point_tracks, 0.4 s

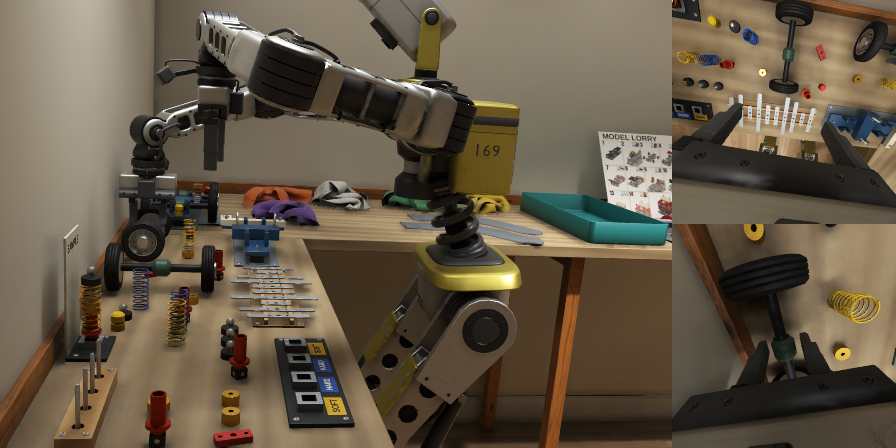R -392 15 1455, -7 98 21, 99 3 16, 44. L -206 -111 1181, -7 98 21, -7 -21 98, 110. Base. Camera 384, 7 -98 -21
0: (147.6, 173.3, 1.430)
1: (131.1, 229.8, 1.450)
2: (162.6, 230.8, 1.460)
10: (215.5, 85.4, 1.156)
11: (217.0, 153.2, 1.245)
12: (209.0, 162.4, 1.118)
base: (0.000, 0.000, 0.000)

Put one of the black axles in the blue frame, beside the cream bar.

0: (147.8, 173.3, 1.430)
1: (141.1, 230.2, 1.453)
2: (152.9, 230.6, 1.457)
10: (215.6, 85.0, 1.157)
11: (217.2, 152.8, 1.245)
12: (209.1, 162.0, 1.118)
